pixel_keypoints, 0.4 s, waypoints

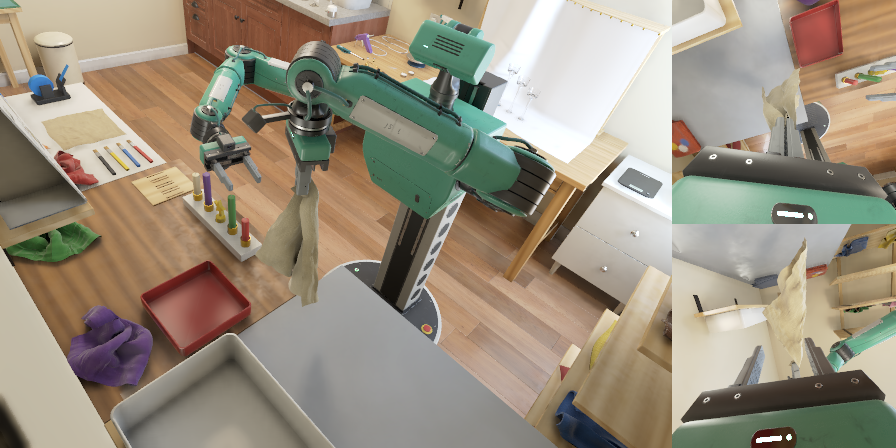R -214 -100 951, 54 73 -42, 81 -31 50, 60. L -61 -67 736, -14 72 68, -29 -69 67, 2. Base. Camera 1727, 14 -73 -67

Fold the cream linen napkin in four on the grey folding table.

R385383498391441500422428500 L472354500463438497466446502 B500500500
